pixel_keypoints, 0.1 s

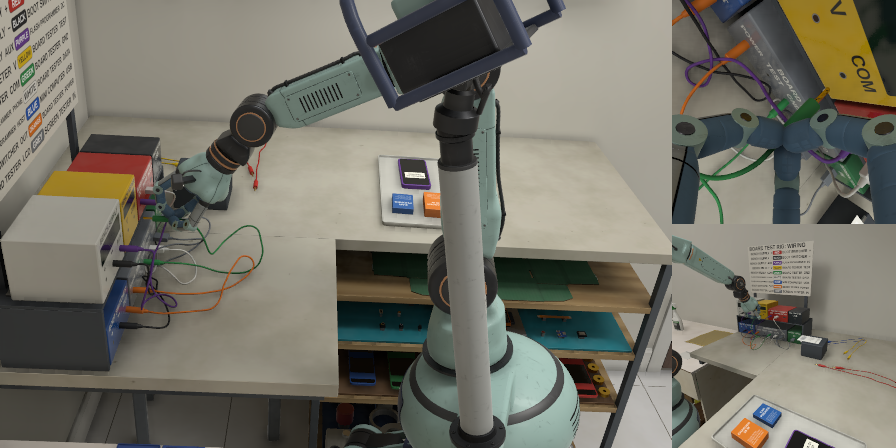R -294 -7 1320, -65 65 40, -36 -72 59, 1, tips 0 -8 133, 6 4 130, -7 7 134. Base. Camera 1683, 6 -86 -51

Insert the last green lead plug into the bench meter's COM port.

R368423498331496499328486497t500509494i494496496m511491491 B500500500
